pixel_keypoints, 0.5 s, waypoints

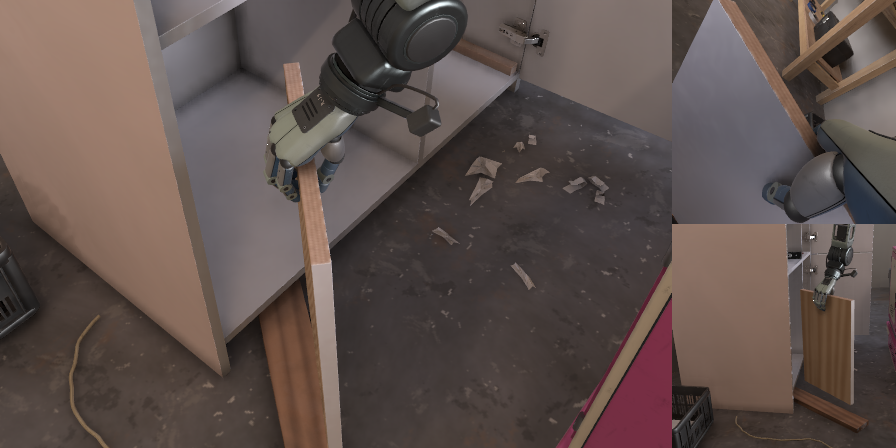R -27 -41 754, 2 53 85, -92 33 -19, 11, tips 16 31 103, 16 56 105, 3 54 105, -11 51 102, -23 53 91. Camera 1000, 0 -66 -75

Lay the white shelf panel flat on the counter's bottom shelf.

R506309500518402507504418508t499535477i501473488m500489495r500497499l500500500
